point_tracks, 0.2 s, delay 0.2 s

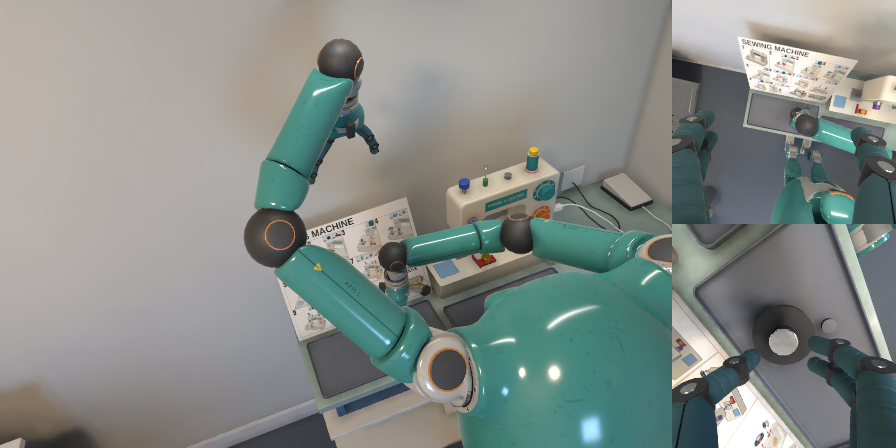R 177 250 1293, 17 73 66, -17 68 -71, 45, tips 0 -32 145, 12 31 146, -12 31 146. L 12 -127 960, 2 57 82, 89 -39 24, 126, tips 0 75 145, 12 -74 147, -12 -74 147. Base. Camera 1136, -17 -74 -65
0: (396.4, 286.8, 1.214)
1: (401.1, 305.7, 1.317)
2: (399.4, 325.4, 1.270)
3: (0.000, -0.032, 0.145)
4: (0.012, 0.031, 0.146)
5: (-0.012, 0.031, 0.146)
10: (340.2, 115.0, 0.861)
11: (372.5, 147.4, 0.977)
12: (307.9, 173.1, 0.942)
13: (0.000, 0.075, 0.145)
14: (0.012, -0.074, 0.147)
15: (-0.012, -0.074, 0.147)
base: (0.000, 0.000, 0.000)

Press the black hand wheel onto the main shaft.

0: (397.3, 294.3, 1.235)
1: (404.3, 312.8, 1.335)
2: (397.7, 331.8, 1.293)
3: (0.000, -0.031, 0.146)
5: (-0.012, 0.030, 0.146)
10: (340.2, 115.0, 0.860)
11: (372.5, 147.3, 0.977)
12: (308.0, 173.1, 0.941)
